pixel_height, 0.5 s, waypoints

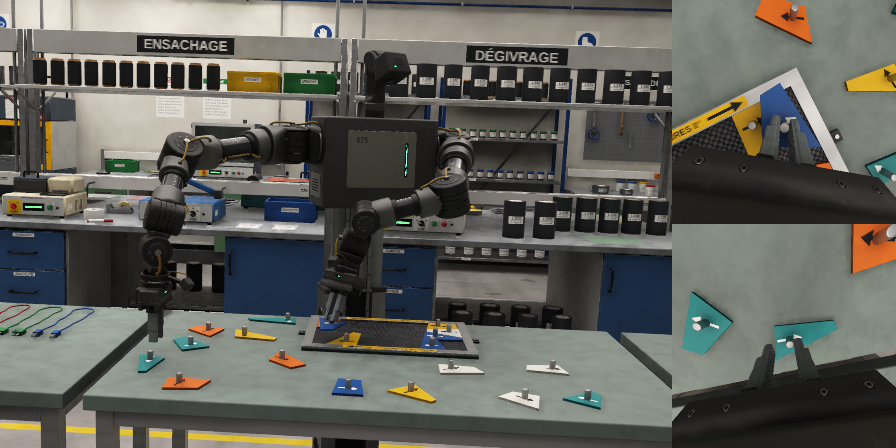R -412 516 1688, 0 100 1, -8 1 -100, 28. L 7 508 1879, -27 92 -30, -74 0 68, 13. Base. Camera 581, 0 14 99, 100 -4 0

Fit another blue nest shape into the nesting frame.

R149340051499503501500 L325324047499511501487 B500500500
